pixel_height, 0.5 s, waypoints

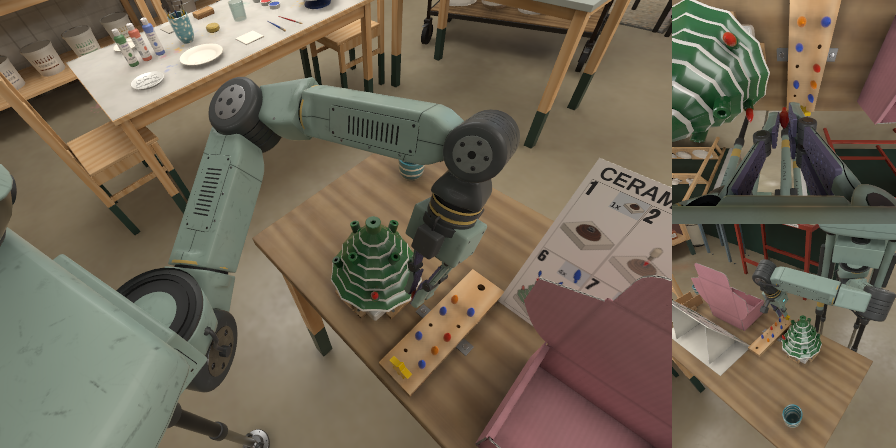R 74 500 259, -25 94 -22, 66 0 -75, 11. Base. Camera 650, -9 78 62, 99 11 0

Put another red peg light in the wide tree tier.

R330243186490456483497 B500500500
